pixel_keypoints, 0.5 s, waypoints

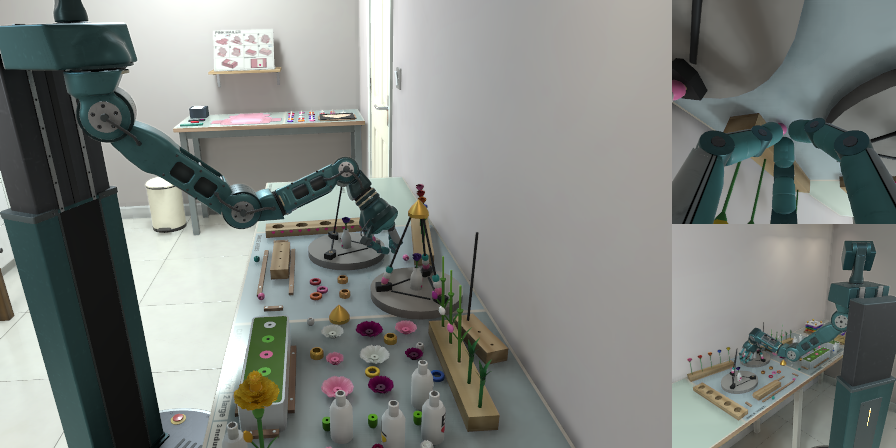R 144 60 1348, 35 70 62, -58 -35 73, 5, tips 0 -11 152, 12 7 153, -7 4 152. Base. Camera 620, -3 -93 -36

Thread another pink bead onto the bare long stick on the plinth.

R543477528563527522557528515t500500500i499500500m500499499 B500500500
